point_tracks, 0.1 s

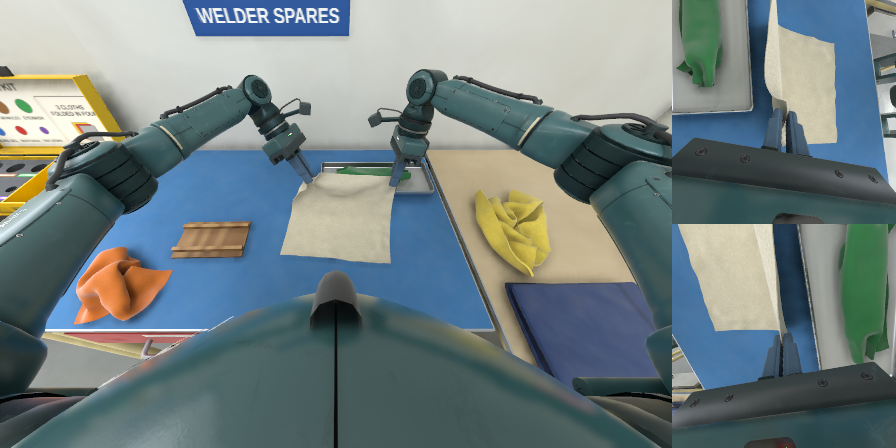R 148 -112 576, -14 74 66, 0 -67 75, 2. L -70 -120 571, 51 73 46, -27 64 -72, 7. Base. Head 0 52. Camera 1278, 0 -62 -78
0: (409.6, 132.8, 0.497)
1: (393.4, 181.8, 0.568)
2: (391.8, 177.4, 0.584)
10: (277.9, 133.0, 0.516)
11: (305.7, 178.6, 0.561)
12: (309.5, 173.3, 0.580)
base: (0.000, 0.000, 0.000)
head: (0.000, 0.899)

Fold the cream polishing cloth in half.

0: (410.0, 133.7, 0.492)
1: (393.3, 182.5, 0.565)
2: (391.9, 178.2, 0.580)
10: (277.4, 133.5, 0.512)
11: (305.4, 179.1, 0.560)
12: (308.9, 173.8, 0.578)
